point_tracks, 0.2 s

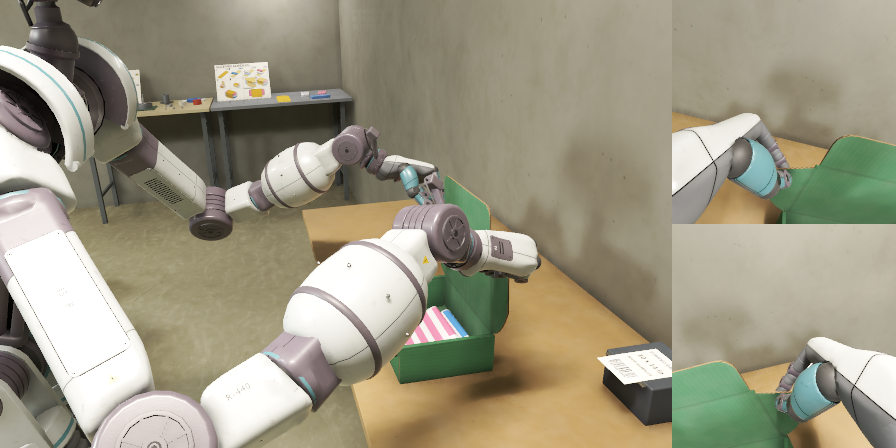R 285 83 965, 17 40 90, 98 1 -19, 0, tips 23 51 153, 29 67 155, 9 55 79. L 229 -31 1279, 38 86 -34, -88 22 -42, 0, tips 21 -51 152, 25 -68 154, 9 -55 79. Base. Camera 666, -5 -93 -36
0: (507.1, 245.9, 0.857)
1: (493.4, 270.7, 0.967)
2: (505.4, 271.1, 0.963)
3: (0.023, 0.051, 0.153)
4: (0.029, 0.067, 0.155)
5: (0.009, 0.055, 0.079)
10: (412.7, 166.4, 1.320)
11: (431.4, 210.5, 1.275)
12: (438.4, 208.7, 1.283)
13: (0.021, -0.051, 0.152)
14: (0.025, -0.068, 0.154)
15: (0.009, -0.055, 0.079)
base: (0.000, 0.000, 0.000)

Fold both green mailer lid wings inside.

0: (493.6, 245.4, 0.861)
1: (489.7, 270.8, 0.969)
2: (501.6, 272.1, 0.962)
3: (0.025, 0.072, 0.145)
4: (0.029, 0.044, 0.145)
10: (406.0, 168.1, 1.310)
11: (429.6, 211.5, 1.271)
12: (435.7, 209.3, 1.282)
13: (0.024, -0.071, 0.144)
14: (0.029, -0.047, 0.145)
